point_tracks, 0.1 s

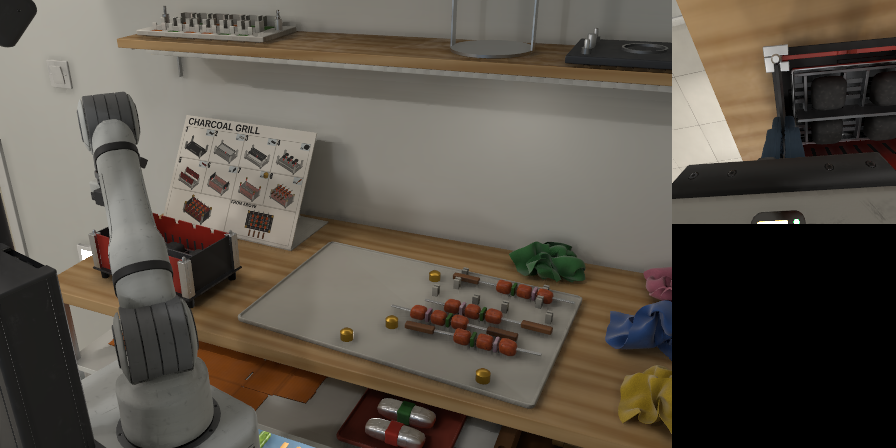R -514 12 1649, 3 91 42, 85 20 -49, 3. Base. Camera 1638, -3 -91 -42
0: (111.2, 181.2, 1.599)
1: (116.5, 227.1, 1.655)
2: (123.1, 229.0, 1.644)
base: (0.000, 0.000, 0.000)

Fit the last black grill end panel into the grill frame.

0: (111.3, 181.3, 1.599)
1: (114.4, 226.6, 1.659)
2: (125.4, 229.7, 1.640)
